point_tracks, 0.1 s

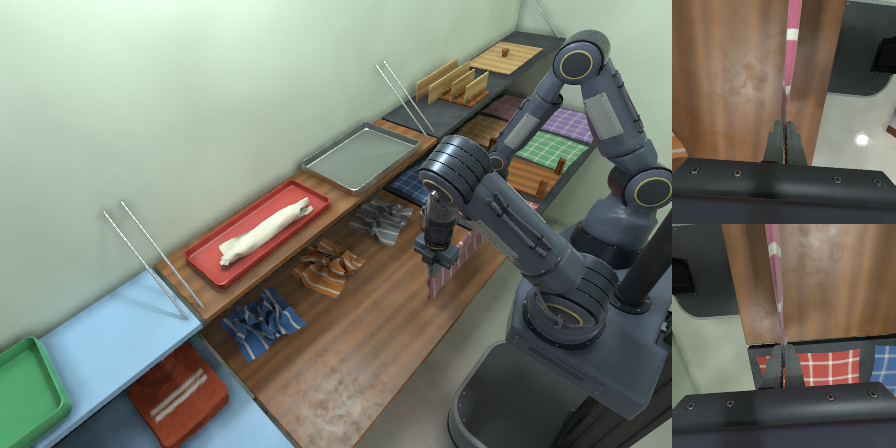R 492 -32 1220, 10 72 68, -72 -42 55, 2. L 280 138 1071, 10 72 69, 72 42 -55, 2. Base. Camera 1013, -10 -72 -69
0: (492.4, 184.2, 1.138)
1: (488.7, 214.7, 1.214)
2: (482.3, 212.0, 1.226)
10: (436.0, 242.6, 0.988)
11: (435.8, 273.1, 1.065)
12: (429.1, 269.2, 1.077)
base: (0.000, 0.000, 0.000)

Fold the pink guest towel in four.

0: (492.4, 184.1, 1.138)
1: (488.6, 214.6, 1.214)
2: (482.4, 211.9, 1.226)
10: (435.9, 242.6, 0.989)
11: (435.7, 273.1, 1.065)
12: (429.0, 269.3, 1.077)
